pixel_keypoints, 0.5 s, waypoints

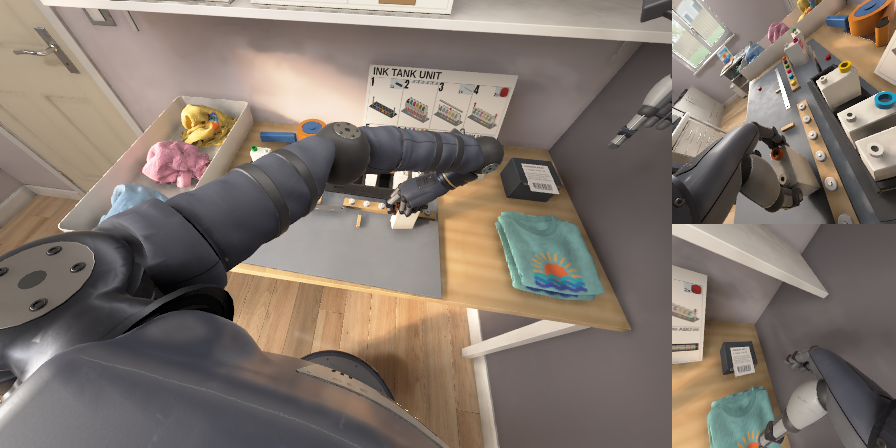R 527 -168 448, 0 56 83, 81 -49 32, 96, tips 15 -12 123, 21 106 124, 4 106 125, -13 107 122, -28 104 102. L 189 -41 674, 0 55 83, 100 -1 0, 56, tips 15 -9 125, 24 -80 125, 6 -80 125, -10 -41 65, -21 -40 59. Base. Head 27 56. Camera 620, 0 -56 -83

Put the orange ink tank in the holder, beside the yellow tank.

L582418479580469481558468483t503462491i498519497m499519495r500500494l501499496 B500500500
